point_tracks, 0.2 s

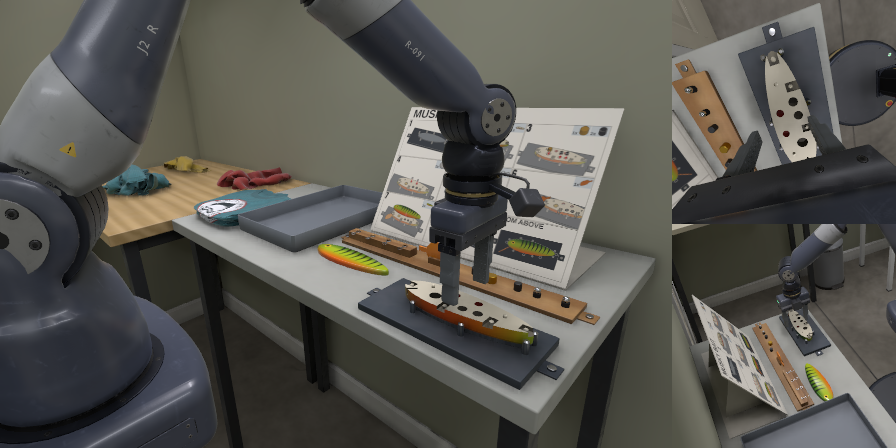R 178 82 550, 6 94 34, -74 27 -62, 68. Base. Camera 332, -6 -94 -33
0: (469.8, 198.5, 0.510)
1: (481.7, 271.8, 0.578)
2: (447.0, 295.1, 0.523)
base: (0.000, 0.000, 0.000)

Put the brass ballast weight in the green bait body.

0: (481.8, 185.5, 0.542)
1: (491.6, 256.4, 0.610)
2: (459.9, 276.8, 0.555)
